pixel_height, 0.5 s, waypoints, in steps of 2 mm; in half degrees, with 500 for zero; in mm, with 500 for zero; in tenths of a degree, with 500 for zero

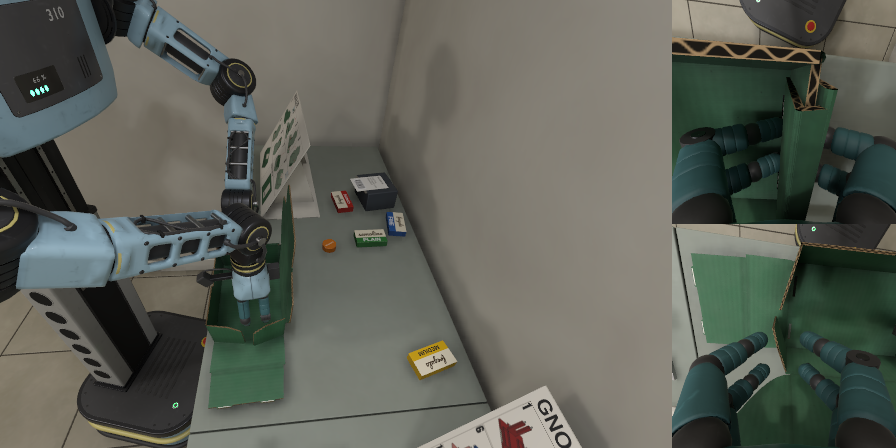R -119 598 407, 0 100 -1, -26 1 97, 29, tips 18 -23 131, 19 23 131, -19 23 131, -19 -23 131. L -193 726 634, -1 100 0, -22 0 98, 2, tips 19 13 106, 19 -6 109, -19 -8 109, -19 10 110. Base. Camera 1524, 5 66 75, 100 -8 0

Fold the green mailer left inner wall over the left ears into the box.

R236295462500540501501t500500500i500500500m500500500r500500499 L262254398500541501498t500488489i500519483m500521481r500477480 B500500500
